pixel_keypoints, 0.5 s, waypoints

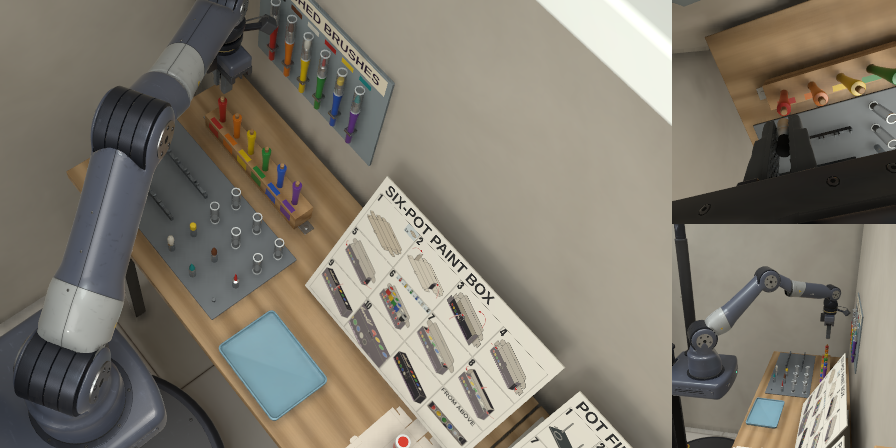R -210 -264 1607, -12 44 89, 64 72 -27, 12. Base. Camera 1509, 11 -44 -89

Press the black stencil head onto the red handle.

R386240513383293511389303513
